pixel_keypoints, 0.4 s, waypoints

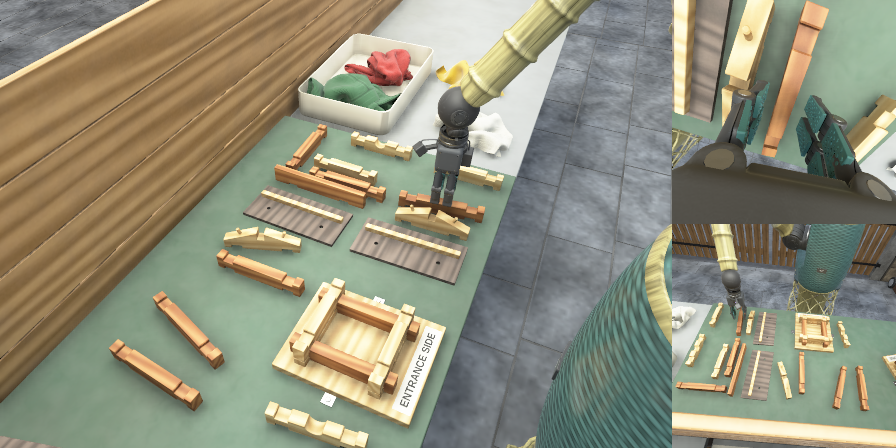R 260 -80 1231, 1 71 70, 31 -67 67, 46. Base. Camera 880, -1 -71 -70

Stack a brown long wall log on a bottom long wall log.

R610410527600480526605455525 B500500500
